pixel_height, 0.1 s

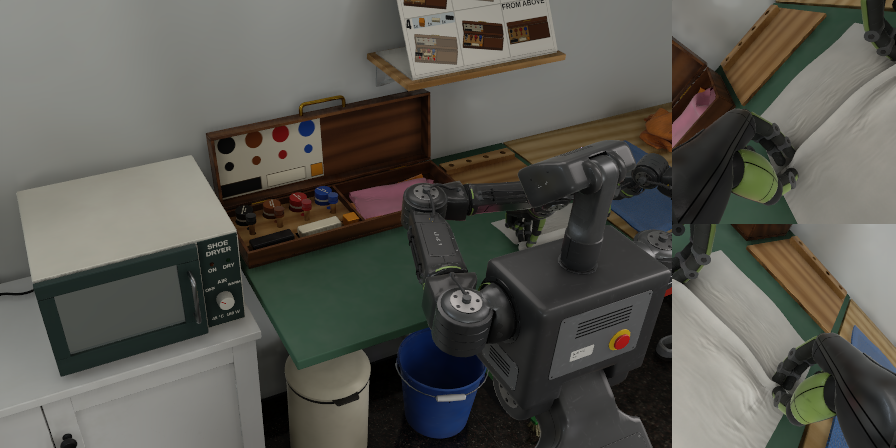R 638 1043 1520, 0 100 0, -59 0 81, 1, tips 16 42 121, 23 58 124, 6 58 123, -10 40 62, -21 39 56. L 459 1041 1443, 0 100 -3, 21 -3 -98, 10, tips 16 -35 123, 24 -61 125, 6 -59 124, -10 -40 65, -22 -40 58. Base. Camera 1056, 0 57 82, 100 0 0

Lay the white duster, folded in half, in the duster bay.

R591223012500500500499t500502500i500497500m500498500r500500497l500500498 L526240014500500500499t499501501i500500500m500499500r500500500l501501500 B500500500
